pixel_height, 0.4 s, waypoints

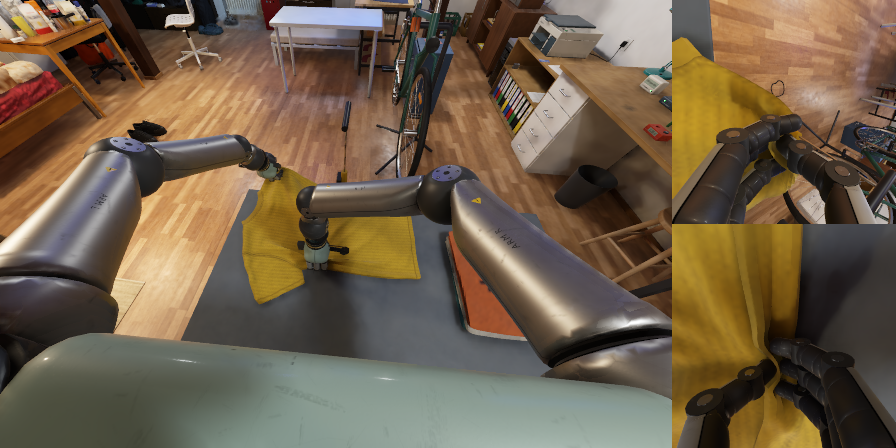R -56 716 336, 0 100 0, -9 0 -100, 1, tips 0 -16 143, 23 -3 143, 0 3 146, -23 -4 143. L -246 644 715, 6 78 62, 8 -62 78, 0, tips 0 1 144, 23 6 142, 0 -15 149, -23 0 145. Base. Head 5 55. Camera 734, 0 82 57, 100 0 0

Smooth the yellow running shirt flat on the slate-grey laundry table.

R318261029500500500499t500512495i500497499m500491497r500497499 L275162130t500484490i500500500m500518493r500505497 B500500500
